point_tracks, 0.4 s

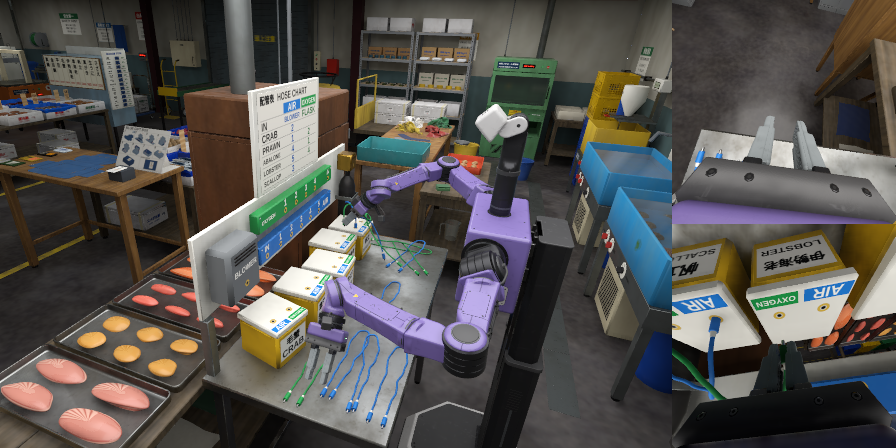R 44 -13 1692, -62 57 53, -37 39 -84, 11. L -48 375 1005, -26 94 -21, -93 -18 33, 28. Base. Camera 929, 3 -90 -43
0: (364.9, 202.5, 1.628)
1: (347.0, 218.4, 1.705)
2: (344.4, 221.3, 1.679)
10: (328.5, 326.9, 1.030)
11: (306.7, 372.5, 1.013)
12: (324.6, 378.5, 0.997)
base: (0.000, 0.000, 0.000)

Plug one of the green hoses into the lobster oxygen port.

0: (366.0, 214.1, 1.648)
1: (346.4, 228.1, 1.720)
2: (344.7, 230.0, 1.703)
